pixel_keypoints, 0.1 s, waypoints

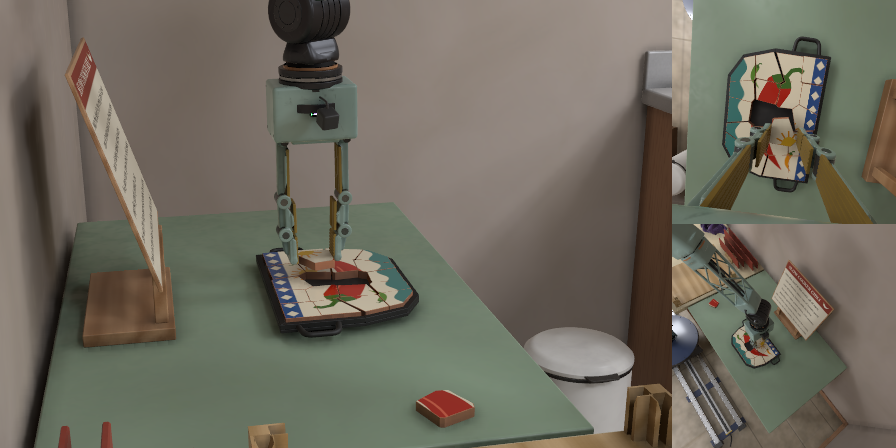R -33 29 1455, 1 95 31, -98 7 -18, 50. Base. Camera 539, -1 -95 -30

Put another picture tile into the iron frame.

R478420494502537490458538497 B500500500
